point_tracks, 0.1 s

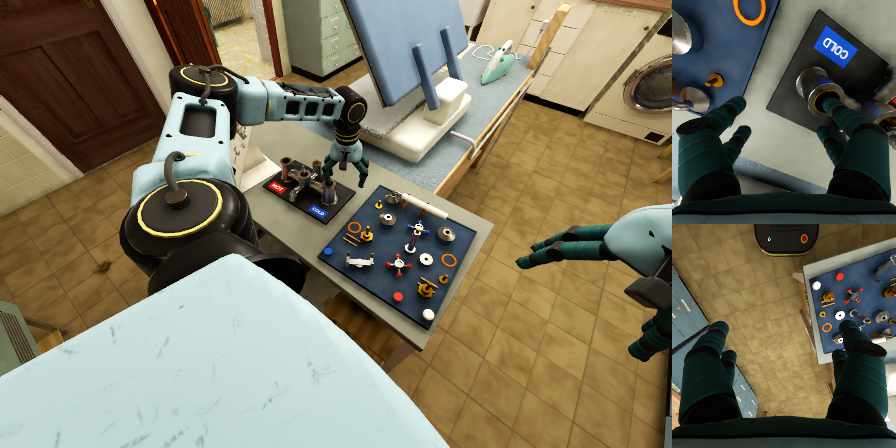R 301 82 314, 0 60 80, -59 -65 48, 112, tips 19 -66 131, 19 66 131, -19 66 131, -19 -66 131. L 28 -136 768, 0 60 80, -99 -11 9, 79, tips 19 48 131, 19 -47 131, -19 -47 131, -19 47 131. Base. Head 54 53. Camera 634, 0 -59 -80
0: (697.1, 235.8, 0.217)
1: (650.0, 338.7, 0.282)
2: (533.5, 252.8, 0.345)
3: (0.019, -0.066, 0.131)
4: (0.019, 0.066, 0.131)
5: (-0.019, 0.066, 0.131)
6: (-0.019, -0.066, 0.131)
10: (345.6, 142.5, 0.672)
11: (327.8, 175.2, 0.772)
12: (361.2, 178.5, 0.764)
13: (0.019, 0.048, 0.131)
14: (0.019, -0.047, 0.131)
15: (-0.019, -0.047, 0.131)
16: (-0.019, 0.047, 0.131)
base: (0.000, 0.000, 0.000)
head: (0.942, 0.933)

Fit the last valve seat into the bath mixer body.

0: (696.7, 236.0, 0.218)
1: (649.7, 338.6, 0.282)
2: (533.4, 252.8, 0.346)
10: (345.5, 146.2, 0.681)
11: (328.2, 178.2, 0.782)
12: (360.8, 181.4, 0.773)
13: (0.018, 0.046, 0.131)
